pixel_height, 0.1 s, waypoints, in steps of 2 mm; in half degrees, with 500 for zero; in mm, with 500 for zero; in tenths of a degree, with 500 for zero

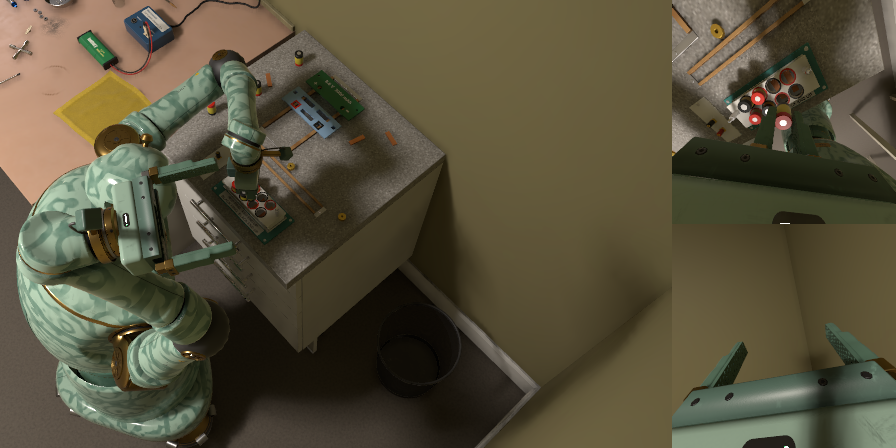R -120 763 405, 96 -10 24, 25 2 -97, 110. L -141 1393 787, 1 100 0, -4 0 -100, 22. Base. Camera 1508, 4 89 45, 100 -4 0

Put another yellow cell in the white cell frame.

R215205372500500500500 L251194043500501500494 B500501500
